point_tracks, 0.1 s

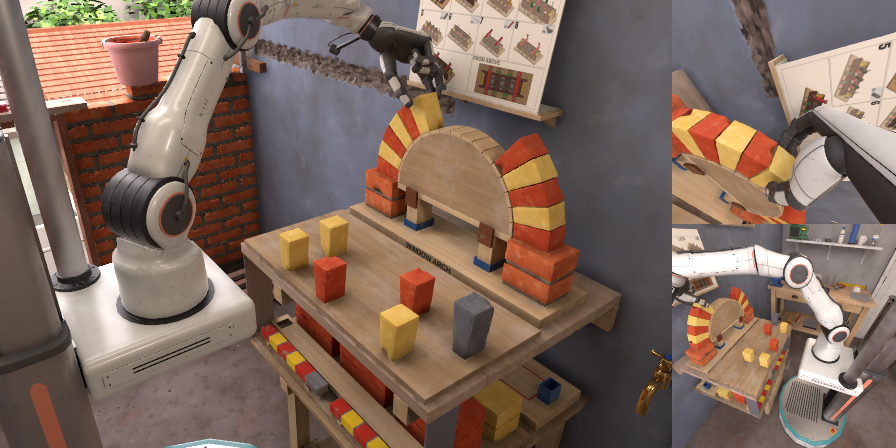R 210 -314 1325, 38 92 -10, 81 -28 51, 67, tips 21 22 177, 34 111 178, 9 111 178, -15 59 83, -31 58 75. Base. Camera 709, -1 -89 -46
0: (401.0, 52.8, 1.336)
1: (406.7, 98.9, 1.303)
2: (432.6, 93.2, 1.347)
3: (0.021, 0.022, 0.177)
4: (0.034, 0.111, 0.178)
5: (0.009, 0.111, 0.178)
6: (-0.015, 0.059, 0.083)
7: (-0.031, 0.058, 0.075)
base: (0.000, 0.000, 0.000)

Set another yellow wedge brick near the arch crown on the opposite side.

0: (391.3, 45.0, 1.335)
1: (398.5, 91.0, 1.302)
2: (424.7, 84.2, 1.347)
5: (0.009, 0.112, 0.178)
6: (-0.014, 0.058, 0.089)
7: (-0.031, 0.057, 0.080)
